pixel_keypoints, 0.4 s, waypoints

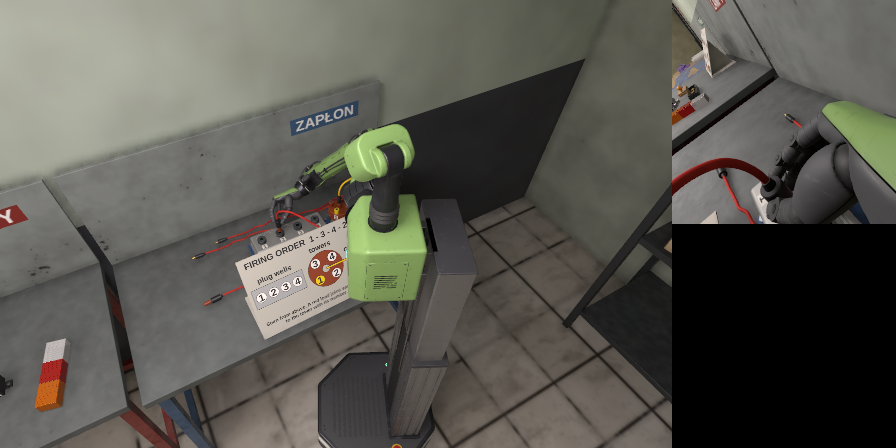R -217 -15 1609, -19 97 -18, -95 -13 27, 14, tips 14 31 124, 24 60 126, 7 61 125, -10 43 56. Base. Camera 1348, -1 -67 -75

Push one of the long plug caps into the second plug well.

R449449501444494502440493500t506528488i497484494m499489495r500499500 B500500500
